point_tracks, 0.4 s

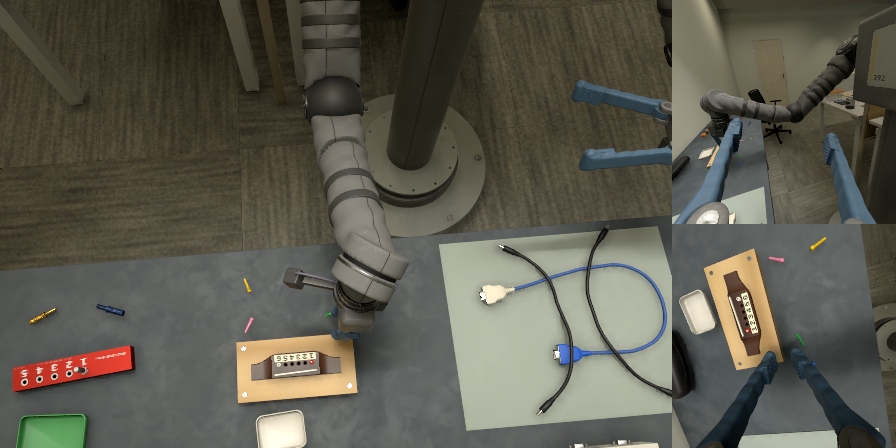R 11 163 936, -13 44 89, 0 -90 44, 22. L 351 -140 791, -98 -12 13, 17 -80 58, 124. Camera 1001, -1 -32 -95
0: (352.9, 298.3, 0.829)
1: (341.6, 333.8, 0.926)
2: (341.4, 309.1, 0.945)
10: (675.5, 131.4, 0.776)
11: (580.6, 89.4, 0.833)
12: (589.6, 160.6, 0.749)

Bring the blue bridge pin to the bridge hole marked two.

0: (363.3, 283.1, 0.853)
1: (355.7, 310.5, 0.960)
2: (365.4, 288.5, 0.972)
10: (675.6, 131.4, 0.776)
11: (580.7, 89.3, 0.833)
12: (589.7, 160.5, 0.749)
